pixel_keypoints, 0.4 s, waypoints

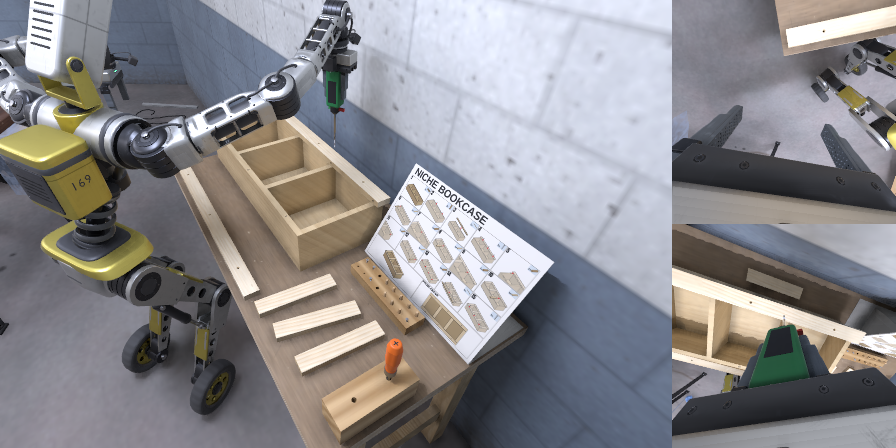R -2 -382 1092, -1 75 67, 89 31 -33, 42. L -732 -408 1264, -1 75 66, 13 66 -74, 110. Base. Camera 810, 1 -75 -66

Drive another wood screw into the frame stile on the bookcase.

R498239499490300497506305500 L270265500278332500289308500 B501500588
